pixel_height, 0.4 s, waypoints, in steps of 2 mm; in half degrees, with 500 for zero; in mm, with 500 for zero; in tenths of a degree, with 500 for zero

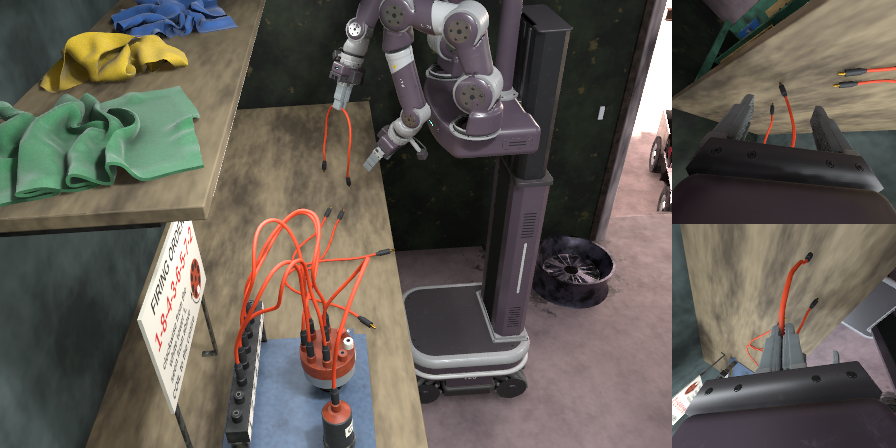R -34 738 1630, -31 92 -23, 73 39 56, 6. L 73 870 1522, -45 81 37, -65 -1 -76, 80. Base. Camera 1831, -3 58 81, 100 6 0

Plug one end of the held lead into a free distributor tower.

R338105547500500500494 L377159481 B500499500
